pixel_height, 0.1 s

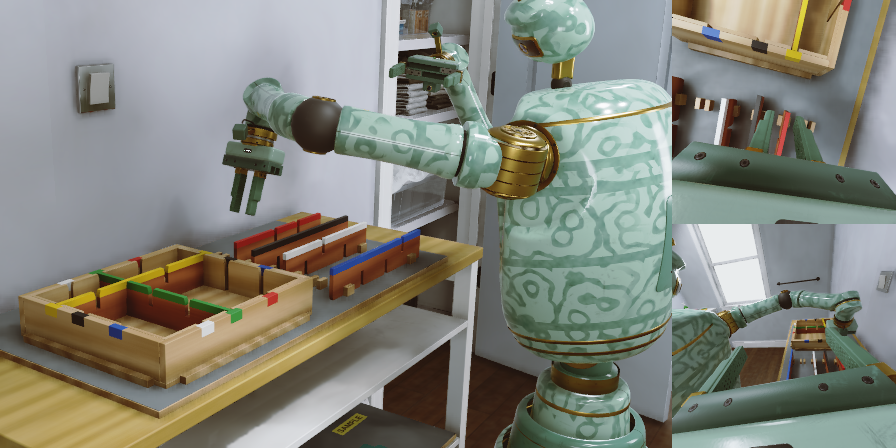R 180 181 1820, -40 7 -91, -91 -10 40, 110. L -167 415 1600, -19 94 -29, -84 0 55, 28. Base. Camera 556, 1 27 96, 100 -3 0

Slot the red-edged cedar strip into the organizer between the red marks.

R419076375 L261202139500500499500 B500500500
